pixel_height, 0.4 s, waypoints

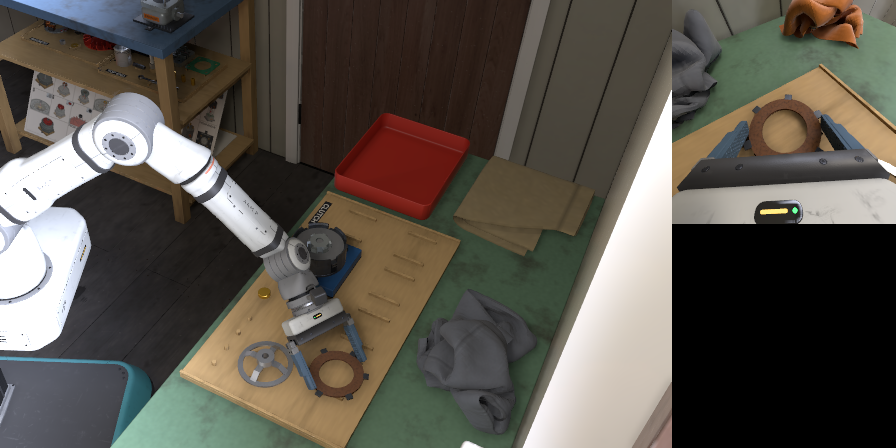R 57 1154 840, 44 65 -62, -82 1 -57, 104. Base. Camera 1188, 3 68 73, 100 -5 0

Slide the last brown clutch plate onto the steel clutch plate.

R335366039500500500496
